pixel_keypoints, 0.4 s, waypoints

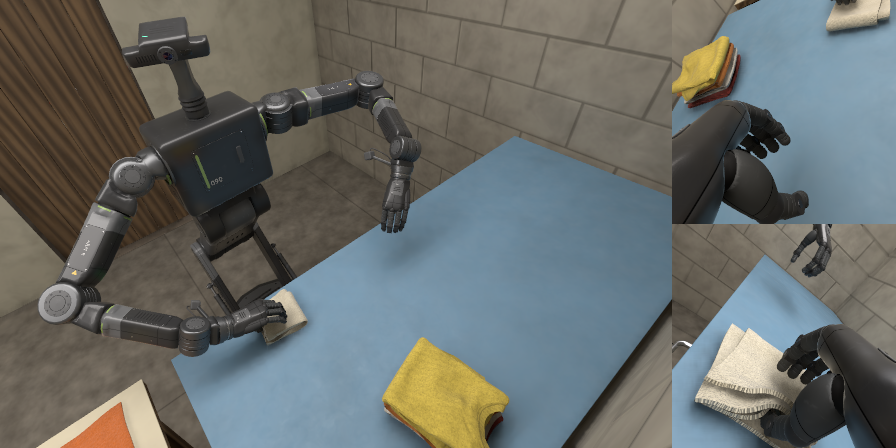R -182 269 1022, 44 45 78, 70 -71 1, 45, tips 15 17 124, 21 77 125, 4 77 125, -13 78 121, -27 80 109. L 160 -10 1124, 0 71 71, 26 -68 68, 52, tips 15 -14 124, 21 -80 125, 4 -81 125, -13 -80 122, -27 -83 109. Base. Camera 1712, -9 -72 -69

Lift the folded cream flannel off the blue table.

R389629466399670460423647469t500499500i500500500m500500500r500500500l500500500 L516493454524521458507547466t500500500i500500500m500500500r500500500l500500500 B500500500
